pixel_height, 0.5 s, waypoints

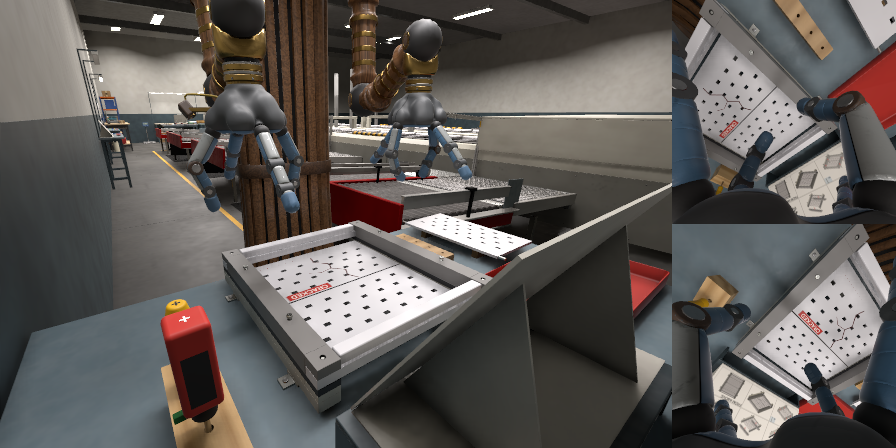R -144 137 541, 0 100 0, 83 0 56, 109, tips 0 -70 179, 146 0 158, 0 58 179, -146 0 158. L 187 139 766, 0 100 0, 83 0 56, 54, tips 0 37 179, 144 0 159, 0 -37 179, -146 0 158. Base. Camera 420, 0 33 94, 100 0 0

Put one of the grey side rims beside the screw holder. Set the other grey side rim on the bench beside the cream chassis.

R254200272500500500459t500524500i500500500m500482500r500500500 L411175272500500500499i503500497m500500500r500500500 B500500500
